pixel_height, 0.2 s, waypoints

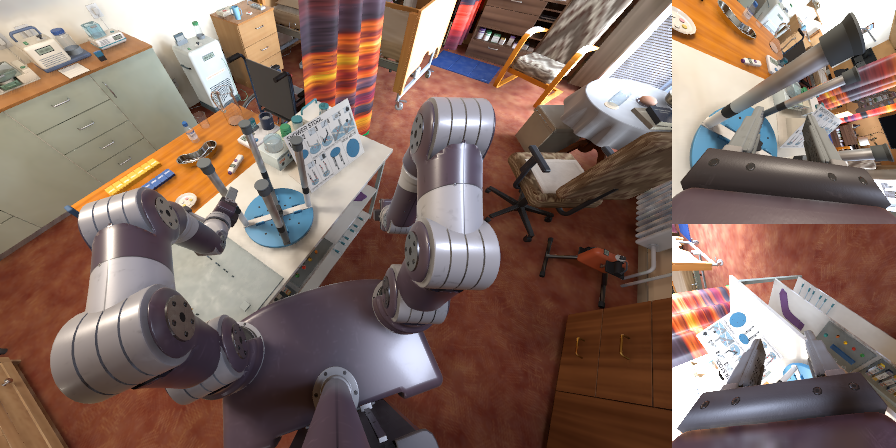R 166 651 428, 4 77 64, 3 64 -77, 56. L -366 616 458, -15 36 92, 65 -67 36, 56. Base. Camera 932, 0 87 50, 100 0 0

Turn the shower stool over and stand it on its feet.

R375208267511475484500 L228203276507517525500
